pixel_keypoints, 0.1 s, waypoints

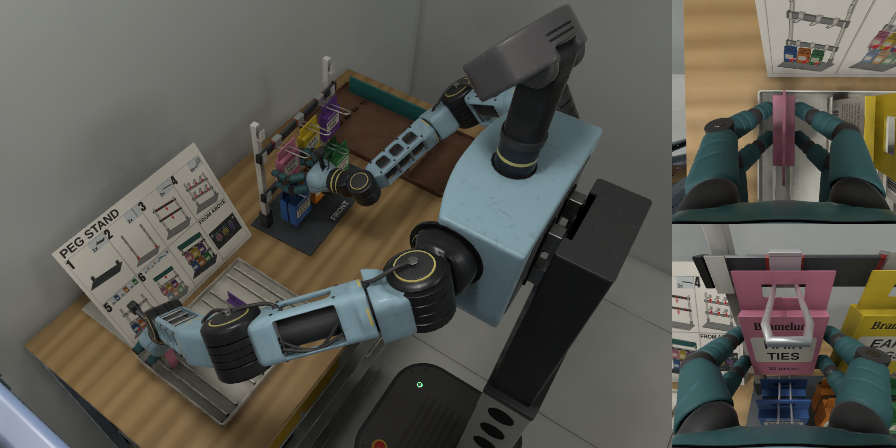R -117 -141 1440, -82 -26 50, 53 -66 53, 76, tips 19 -46 131, 19 46 131, -19 46 131, -19 -46 131. L -397 268 1280, -34 38 86, 58 -63 52, 18, tips 19 17 131, 19 -17 131, -19 -17 131, -19 17 131. Base. Camera 2015, 0 -63 -77

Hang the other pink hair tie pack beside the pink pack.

R497436496447437494470401497t500500500i500501500m500500500r500500500 L327660500325672497319683503t500494497i500510496m500512495r500489496 B500500500
